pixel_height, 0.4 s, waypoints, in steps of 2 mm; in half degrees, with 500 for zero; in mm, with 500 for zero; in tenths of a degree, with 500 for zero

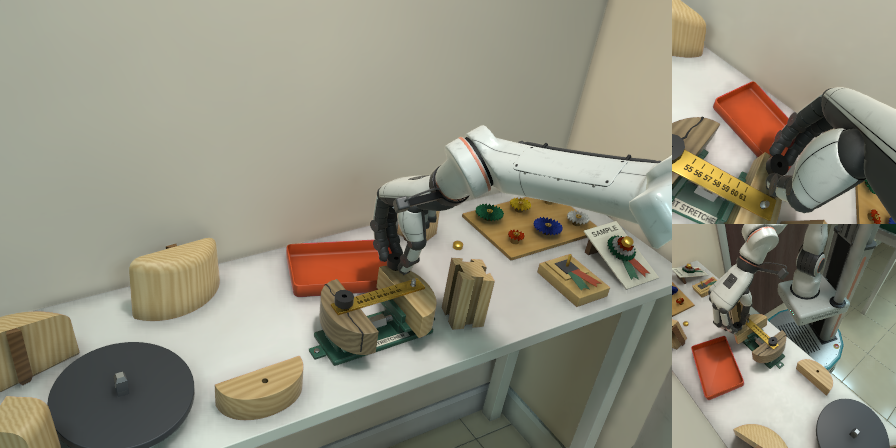R 156 761 999, 0 100 0, -46 0 89, 22, tips 21 42 176, 35 85 178, 9 84 178, -15 61 79, -31 60 72. Base. Camera 1681, 4 57 82, 100 -6 0

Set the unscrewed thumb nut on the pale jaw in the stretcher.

R395259456501500500485t503523494i497486495m499489495r500500500l501500500 B500500500
